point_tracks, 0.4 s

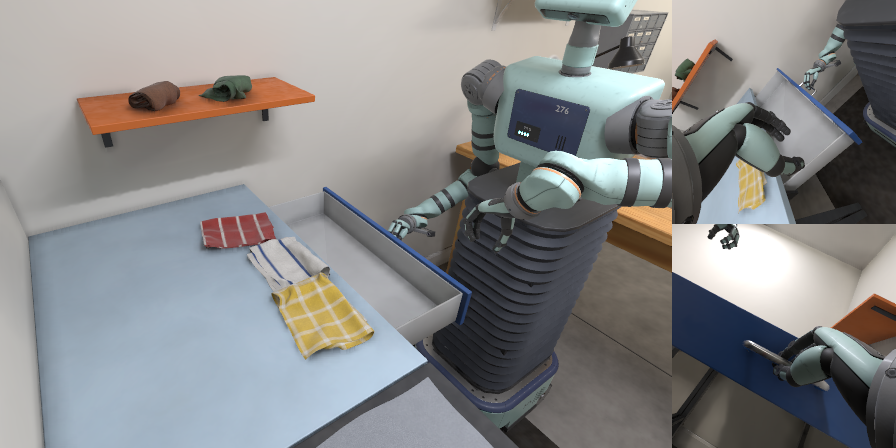R 171 63 1239, -44 79 -43, -38 -60 -71, 0, tips 13 39 102, 18 46 105, 3 37 103. L 295 33 792, -4 85 53, 57 46 -69, 36, tips 13 -15 104, 18 -64 106, 3 -64 105. Base. Camera 1414, 3 -84 -53
0: (404.8, 213.3, 1.291)
1: (391.6, 245.4, 1.246)
2: (389.8, 241.8, 1.232)
3: (0.013, 0.039, 0.102)
4: (0.018, 0.046, 0.105)
5: (0.003, 0.037, 0.103)
10: (500.6, 185.1, 0.728)
11: (497.0, 246.9, 0.772)
12: (473.5, 233.1, 0.811)
13: (0.013, -0.015, 0.104)
14: (0.018, -0.064, 0.106)
15: (0.003, -0.064, 0.105)
base: (0.000, 0.000, 0.000)

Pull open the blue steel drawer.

0: (405.4, 212.9, 1.292)
1: (392.2, 245.1, 1.247)
2: (390.4, 241.4, 1.233)
3: (0.012, 0.035, 0.102)
4: (0.019, 0.050, 0.105)
5: (0.002, 0.042, 0.102)
10: (500.4, 185.2, 0.728)
11: (496.9, 247.0, 0.773)
12: (473.5, 233.2, 0.811)
15: (0.004, -0.064, 0.105)
